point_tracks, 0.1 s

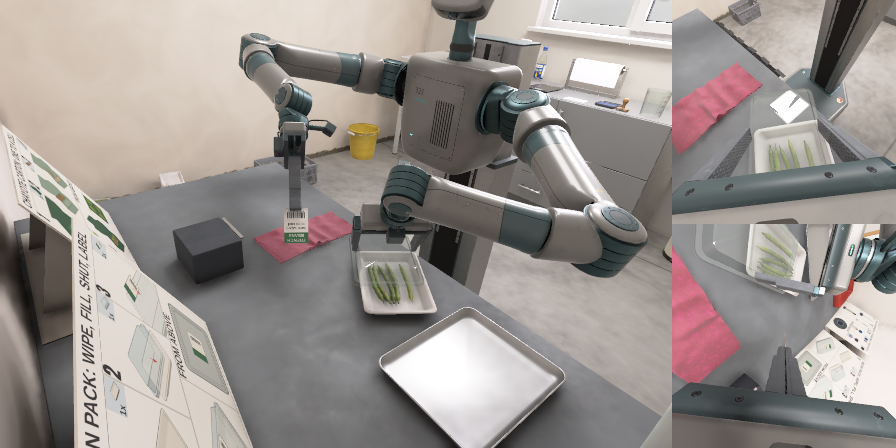R -86 -39 881, 5 94 -33, 10 -33 -94, 0. L 109 47 936, -3 40 92, 100 1 3, 122. Base. Camera 567, 4 -86 -51
0: (293.4, 154.1, 0.920)
1: (294.3, 206.3, 0.890)
2: (294.4, 202.8, 0.871)
10: (391.9, 222.5, 0.826)
11: (414.8, 244.0, 0.938)
12: (352.0, 243.4, 0.934)
base: (0.000, 0.000, 0.000)

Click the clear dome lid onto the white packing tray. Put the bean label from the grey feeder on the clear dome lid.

0: (293.2, 154.5, 0.919)
1: (294.1, 206.8, 0.890)
2: (294.1, 203.3, 0.871)
10: (393.1, 225.1, 0.831)
11: (413.2, 247.3, 0.943)
12: (354.4, 245.9, 0.938)
